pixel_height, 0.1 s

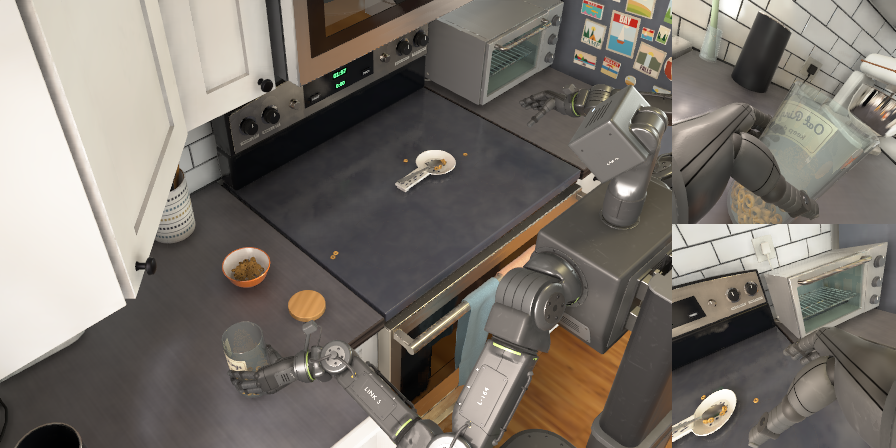R 457 1113 1608, -82 57 1, 2 0 100, 81, tips 12 -12 103, 17 86 105, 3 90 105, -11 91 102, -23 89 85. L -234 1214 899, -71 34 62, 66 0 76, 78, tips 13 10 103, 17 -82 106, 4 -80 107, -11 -80 103, -23 -82 89. Camera 1293, -3 68 73, 100 4 0

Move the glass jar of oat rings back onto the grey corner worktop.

R526112181500500500500t500500500i500503499m500500500r500500500l500501499 L247362076500499500485t499483502i499517502m501508500r501504500l500500500
